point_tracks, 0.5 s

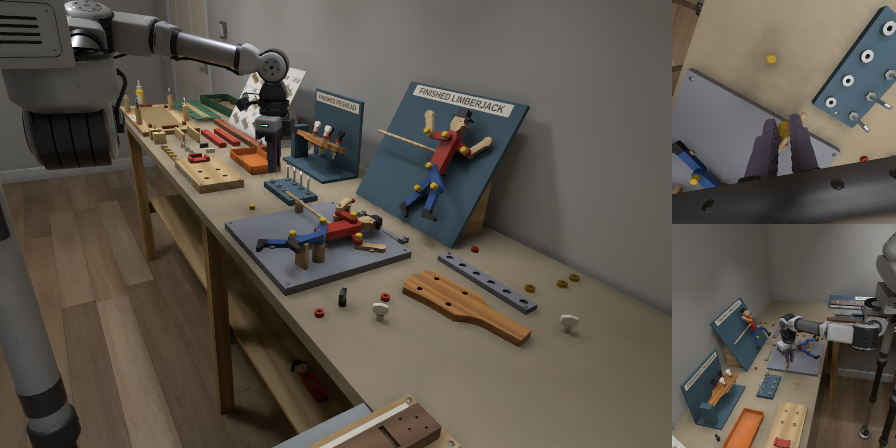R -146 -139 1030, -5 90 43, 22 -41 88, 13. Base. Camera 440, 5 -90 -43
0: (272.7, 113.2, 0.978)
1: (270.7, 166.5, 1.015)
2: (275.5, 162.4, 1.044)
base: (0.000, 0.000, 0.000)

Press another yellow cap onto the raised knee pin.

0: (294.1, 128.7, 0.859)
1: (291.9, 187.4, 0.901)
2: (294.7, 184.3, 0.919)
